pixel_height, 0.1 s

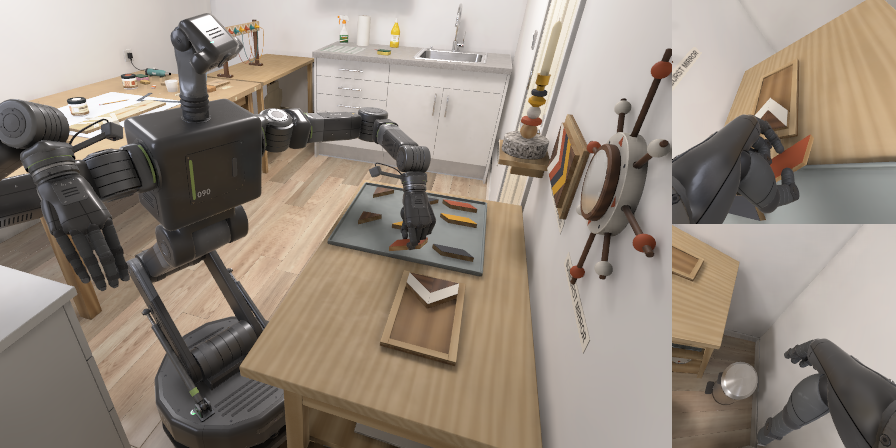R -359 404 534, 0 100 0, 71 0 -71, 96, tips 15 -12 123, 21 106 124, 4 106 125, -13 107 122, -28 104 102. L 201 610 894, -3 100 -1, -12 0 99, 13, tips 18 -27 107, 17 -65 109, 6 -45 63, -10 -42 56, -22 -42 51. Base. Camera 663, 1 53 85, 100 -2 0

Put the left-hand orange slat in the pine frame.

R104258258 L416258051500488500487t500495498i501506498m500500500r500500500l501501501 B500500500
